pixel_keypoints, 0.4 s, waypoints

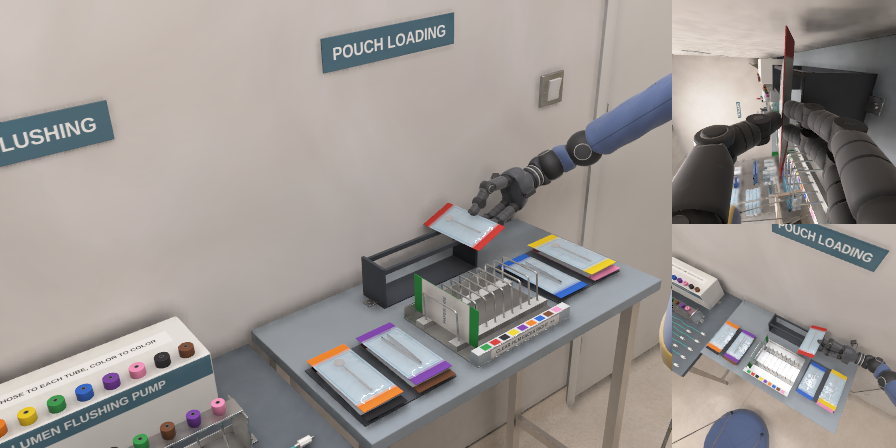R 340 -24 1665, -79 48 -38, 26 82 51, 0, tips 0 -13 176, 15 8 178, -15 9 177. Base. Camera 859, -6 -90 -44

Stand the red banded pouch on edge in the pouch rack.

R671410456635454466641467464t500504499i500497499m500497498 B500500500
